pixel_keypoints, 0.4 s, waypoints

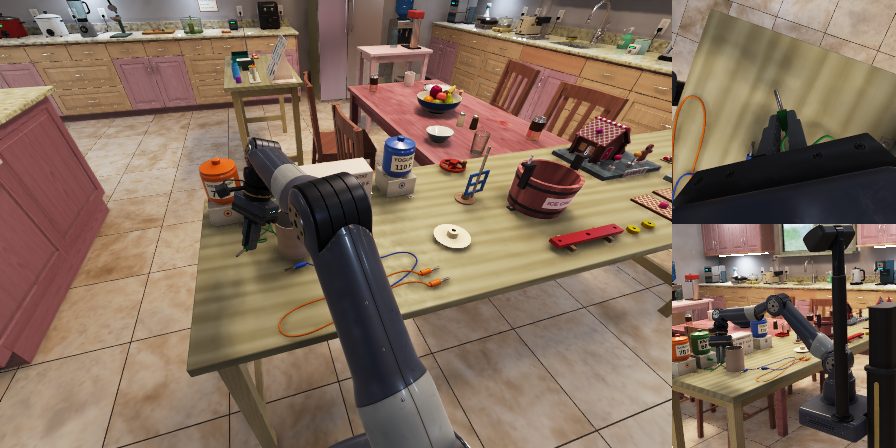R -218 48 732, -24 91 33, -81 -38 45, 13. Base. Head -14 40. Camera 588, 0 -77 -64

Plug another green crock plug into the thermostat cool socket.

R424459501417526511412517512 B500500500 E499500
